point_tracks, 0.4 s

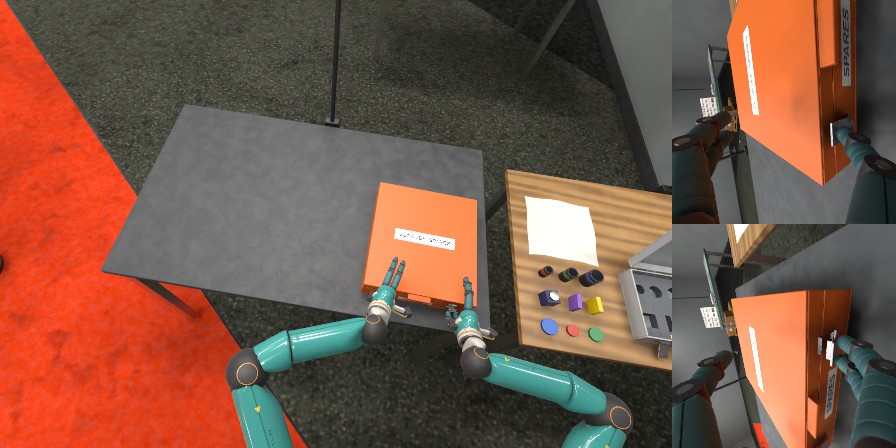R 367 225 1029, 14 -45 88, -15 87 47, 115, tips 0 -67 145, 12 66 147, -12 66 146. L 164 169 1038, 33 -38 87, -29 84 47, 116, tips 0 68 145, 12 -65 147, -12 -65 147. Base. Camera 1124, 5 -46 -89
0: (465.9, 327.3, 0.923)
1: (465.5, 280.5, 0.998)
2: (451.0, 315.4, 1.061)
3: (0.000, -0.067, 0.145)
4: (0.012, 0.066, 0.147)
5: (-0.012, 0.066, 0.146)
10: (381.4, 301.9, 0.934)
11: (381.8, 295.8, 1.070)
12: (398.1, 261.2, 1.006)
13: (0.000, 0.068, 0.145)
14: (0.012, -0.065, 0.147)
15: (-0.012, -0.065, 0.147)
base: (0.000, 0.000, 0.000)

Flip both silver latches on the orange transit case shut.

0: (465.8, 327.2, 0.924)
1: (465.4, 280.5, 0.998)
2: (451.0, 315.2, 1.061)
4: (0.012, 0.065, 0.146)
5: (-0.012, 0.065, 0.147)
10: (380.7, 299.9, 0.936)
11: (382.1, 292.2, 1.069)
12: (396.7, 261.1, 1.011)
13: (0.000, 0.065, 0.146)
15: (-0.012, -0.066, 0.147)
